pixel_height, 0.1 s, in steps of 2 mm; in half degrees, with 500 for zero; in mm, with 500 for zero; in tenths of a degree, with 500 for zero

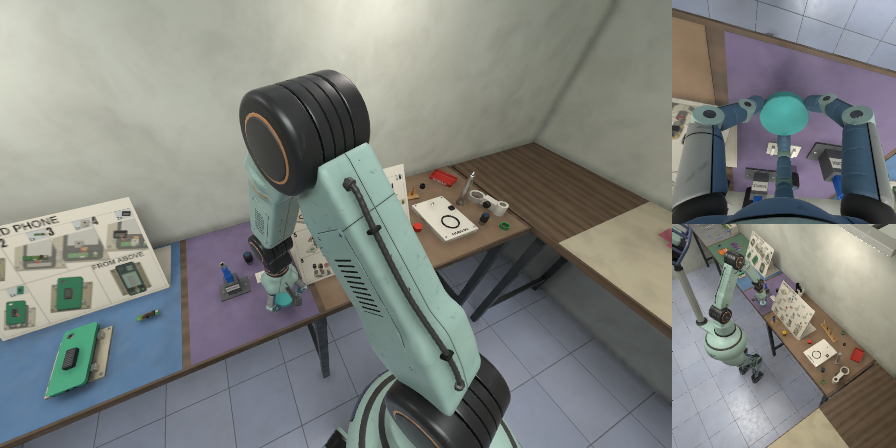R -151 685 375, -3 100 3, -99 -3 -12, 53, tips 0 -34 147, 30 17 146, -30 17 146. Base. Camera 1543, 0 72 70, 100 0 0

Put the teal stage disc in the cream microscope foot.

R294284448506509503485t500508498i490494497m510494497
